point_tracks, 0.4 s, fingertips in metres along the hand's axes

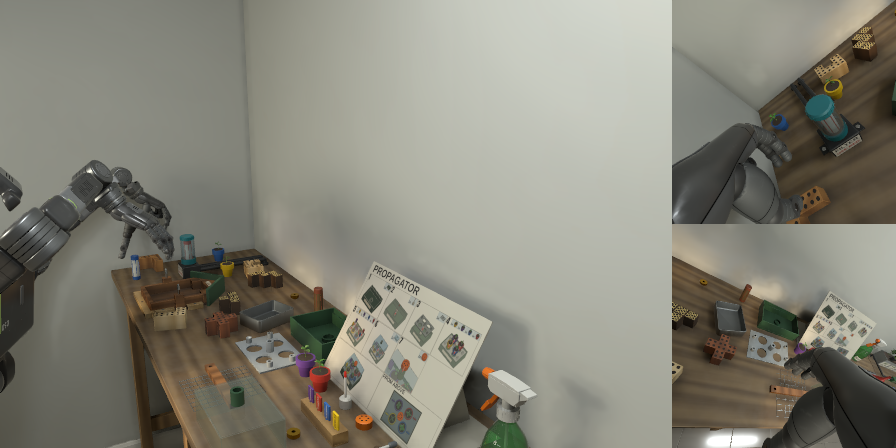R -478 74 1459, 1 97 25, 100 -3 8, 96, tips 15 -12 123, 21 106 124, 4 106 125, -13 107 122, -28 104 102. L -664 12 2142, 1 97 24, -88 12 -45, 42, tips 15 -18 124, 24 -75 126, 6 -76 125, -10 -41 66, -21 -39 60. Base. Camera 713, -1 -97 -25
0: (140.6, 205.9, 1.429)
1: (121.3, 253.2, 1.454)
2: (168.5, 251.7, 1.463)
3 thumb: (0.015, -0.012, 0.123)
4 index: (0.021, 0.106, 0.124)
5 middle: (0.004, 0.106, 0.125)
6 ring: (-0.013, 0.107, 0.122)
7 little: (-0.028, 0.104, 0.102)
10: (152.4, 194.3, 2.113)
11: (146.4, 227.2, 2.128)
12: (163.7, 225.1, 2.156)
13 thumb: (0.015, -0.018, 0.124)
14 index: (0.024, -0.075, 0.126)
15 middle: (0.006, -0.076, 0.125)
16 ring: (-0.010, -0.041, 0.066)
17 little: (-0.021, -0.039, 0.060)
base: (0.000, 0.000, 0.000)

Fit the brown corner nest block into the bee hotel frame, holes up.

0: (140.4, 205.8, 1.429)
1: (121.1, 253.1, 1.454)
2: (168.3, 251.7, 1.463)
10: (153.0, 214.4, 2.145)
11: (147.1, 246.7, 2.160)
12: (164.2, 244.3, 2.189)
13 thumb: (0.014, -0.018, 0.124)
